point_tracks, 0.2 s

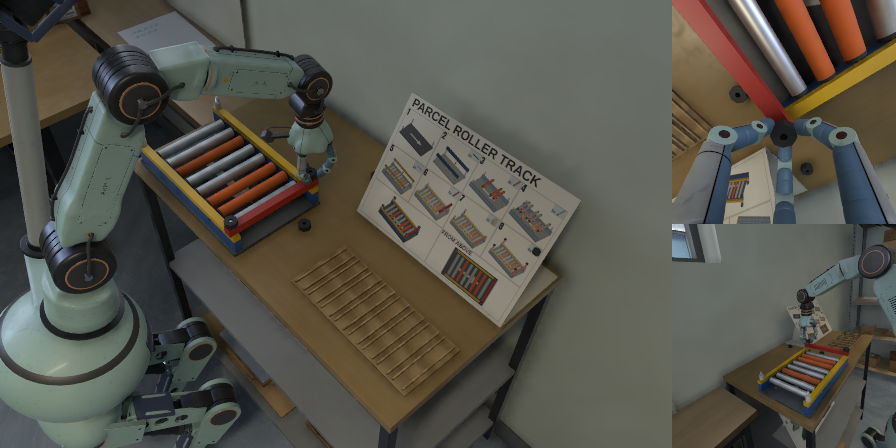R -55 -114 1453, 0 66 75, 39 -69 61, 22, tips 0 -20 147, 16 11 146, -14 10 146. Base. Camera 1108, 0 -66 -75
0: (309.1, 130.2, 1.363)
1: (306.5, 177.8, 1.440)
2: (314.3, 165.7, 1.466)
3: (0.000, -0.020, 0.147)
4: (0.016, 0.011, 0.146)
5: (-0.014, 0.010, 0.146)
base: (0.000, 0.000, 0.000)

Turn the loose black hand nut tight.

0: (308.8, 130.6, 1.363)
1: (304.9, 174.6, 1.447)
2: (314.9, 169.4, 1.458)
3: (0.000, -0.003, 0.139)
4: (0.001, 0.000, 0.137)
5: (0.001, -0.003, 0.135)
